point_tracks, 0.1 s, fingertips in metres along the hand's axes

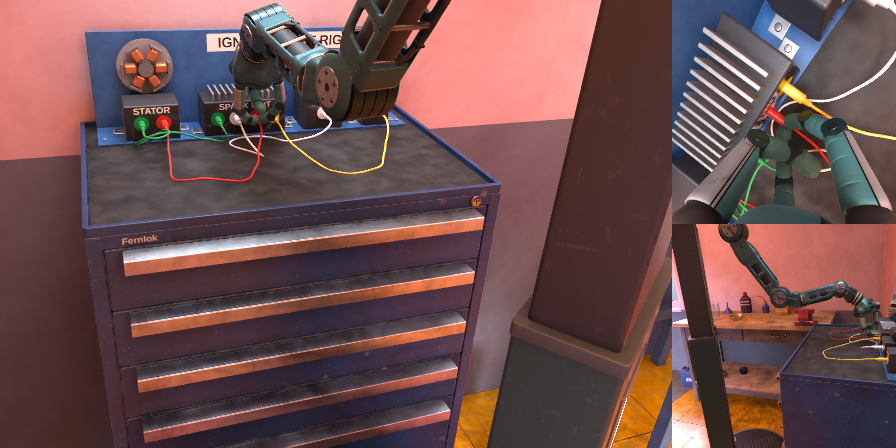R -151 -205 1252, -8 67 74, 35 71 -61, 15, tips 0 29 104, 8 5 149, -7 4 149. Base. Camera 1418, 5 -88 -47
0: (255.1, 62.2, 1.164)
1: (253.5, 110.4, 1.263)
2: (258.5, 121.4, 1.241)
3 thumb: (0.000, 0.029, 0.104)
4 index: (0.008, 0.005, 0.149)
5 middle: (-0.007, 0.004, 0.149)
base: (0.000, 0.000, 0.000)

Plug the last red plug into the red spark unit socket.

0: (254.6, 61.6, 1.170)
1: (252.9, 109.3, 1.269)
2: (257.5, 119.5, 1.250)
3 thumb: (0.000, 0.029, 0.105)
4 index: (-0.006, -0.003, 0.140)
5 middle: (0.006, -0.004, 0.140)
